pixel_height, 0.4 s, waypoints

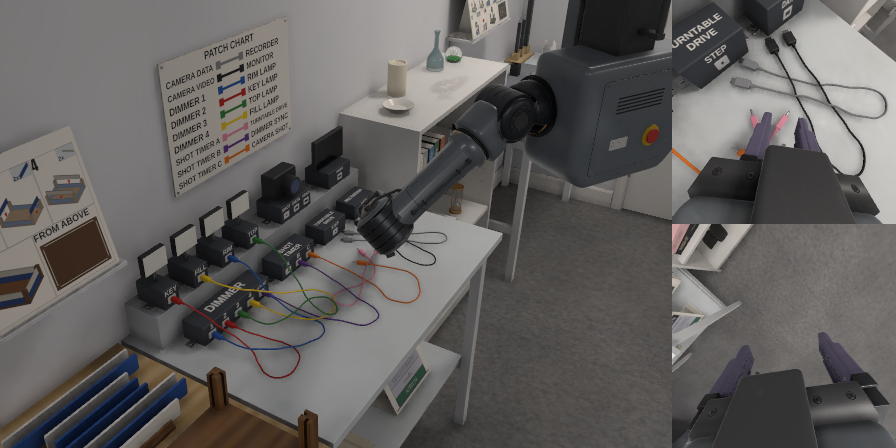R 807 950 2075, 0 100 0, 88 0 47, 94. L 120 1065 1719, -2 77 64, 100 0 3, 35. Base. Camera 1126, 0 51 86, 100 0 0

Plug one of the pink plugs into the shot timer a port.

L376247020500499499500 B500500500
